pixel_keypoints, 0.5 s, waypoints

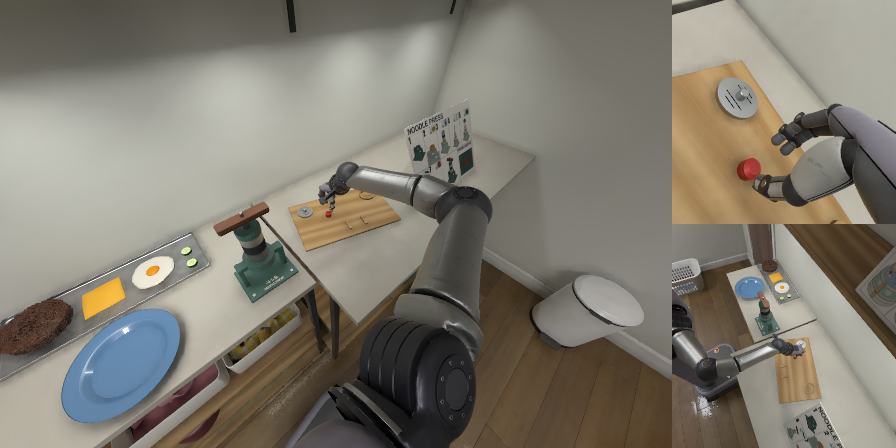R -28 -65 779, 0 68 73, -54 -62 58, 32, tips 13 17 105, 20 62 105, 5 62 105, -8 34 56. Base. Head -49 47. Camera 587, 0 -68 -73

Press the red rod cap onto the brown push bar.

R491441534496489527487473533t500500500i500500500m500500500r500500499 B500500500
